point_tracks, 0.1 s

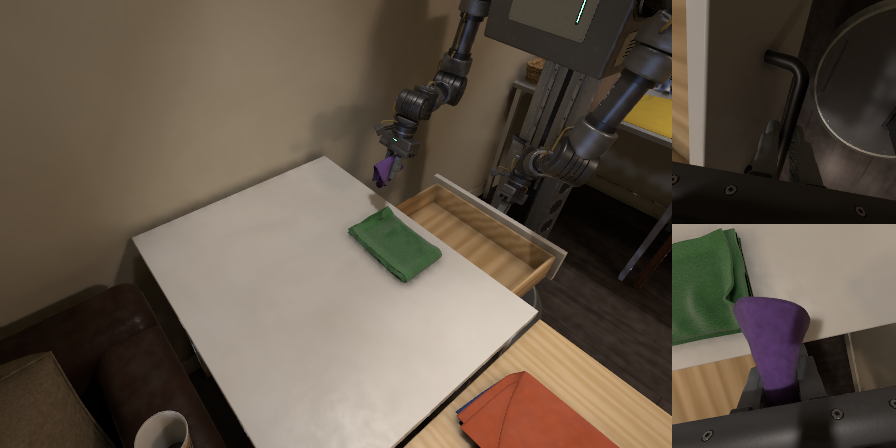R 161 -156 1222, -23 82 52, -61 -54 58, 22. L 546 -19 1374, -37 86 35, 68 0 74, 12. Base. Camera 1627, 0 -74 -68
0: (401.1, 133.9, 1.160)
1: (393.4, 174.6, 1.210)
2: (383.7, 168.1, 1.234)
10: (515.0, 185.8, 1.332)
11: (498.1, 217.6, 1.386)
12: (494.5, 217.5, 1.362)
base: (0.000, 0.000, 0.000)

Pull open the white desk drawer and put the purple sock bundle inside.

0: (401.2, 133.8, 1.160)
1: (392.8, 174.0, 1.212)
2: (384.5, 168.5, 1.232)
10: (516.5, 184.7, 1.335)
11: (500.7, 216.4, 1.394)
12: (495.3, 216.3, 1.360)
